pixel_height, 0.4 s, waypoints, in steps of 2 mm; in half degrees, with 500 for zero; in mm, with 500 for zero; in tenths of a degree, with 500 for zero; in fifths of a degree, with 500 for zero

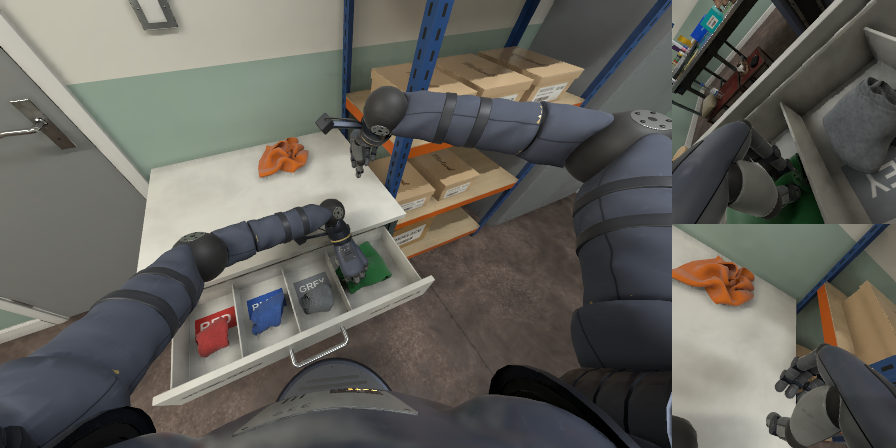R 57 374 480, 0 100 0, -10 0 100, 24, tips 15 27 124, 21 66 125, 4 67 125, -13 67 121, -28 68 110. L 39 640 293, 10 99 3, -43 2 90, 4, tips 14 -31 125, 21 -50 126, 4 -51 127, -13 -49 123, -28 -49 110. Base. Head -5 52. Camera 1356, 0 79 62, 100 0 0

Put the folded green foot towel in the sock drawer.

R356167491500500500499t500500500i500500500m500500500r500500500l500499500 L349273367499499500496t506457480i498522489m501514493r501502499l500500500 B500500500 E500500
